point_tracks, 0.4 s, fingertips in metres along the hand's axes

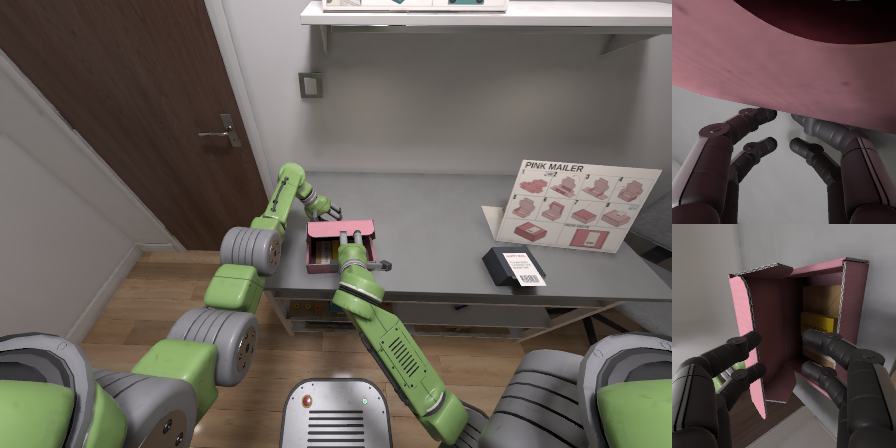R 37 66 642, -1 -25 97, 0 97 25, 40, tips 18 -29 146, 18 26 147, -18 27 146, -18 -27 146. L -5 4 846, 53 58 62, -85 36 39, 13, tips 19 14 147, 18 -15 147, -18 -14 146, -18 14 146. Base. Head 0 50. Camera 705, 0 -64 -77
0: (351.4, 263.9, 0.526)
1: (348.1, 236.0, 0.634)
2: (347.9, 255.7, 0.649)
3 thumb: (0.018, -0.029, 0.146)
4 index: (0.018, 0.026, 0.147)
5 middle: (-0.018, 0.027, 0.146)
6 ring: (-0.018, -0.027, 0.146)
10: (315.1, 204.0, 0.772)
11: (330.0, 225.6, 0.853)
12: (337.5, 222.5, 0.840)
13 thumb: (0.019, 0.014, 0.147)
14 index: (0.018, -0.015, 0.147)
15 middle: (-0.018, -0.014, 0.146)
16 ring: (-0.018, 0.014, 0.146)
base: (0.000, 0.000, 0.000)
head: (-0.001, 0.872)

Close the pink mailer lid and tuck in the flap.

0: (350.1, 222.9, 0.516)
1: (347.0, 225.0, 0.638)
2: (347.5, 240.7, 0.628)
3 thumb: (0.018, -0.022, 0.144)
4 index: (0.018, 0.015, 0.143)
5 middle: (-0.018, 0.015, 0.143)
6 ring: (-0.018, -0.018, 0.144)
10: (315.1, 204.3, 0.773)
11: (330.1, 225.8, 0.853)
12: (337.5, 222.7, 0.841)
13 thumb: (0.018, 0.013, 0.146)
14 index: (0.018, -0.016, 0.147)
15 middle: (-0.018, -0.015, 0.147)
